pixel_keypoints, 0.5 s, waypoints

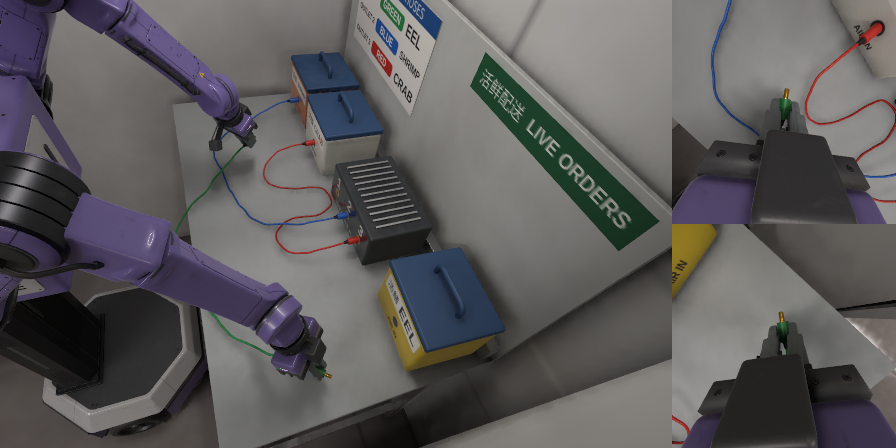R -39 281 707, 29 69 67, -34 72 -60, 15. L -246 -234 1016, 10 26 96, 86 47 -22, 14. Base. Camera 797, 12 -59 -80

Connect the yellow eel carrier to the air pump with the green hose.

R514664513529679528532694542 L447387488466431475464423478
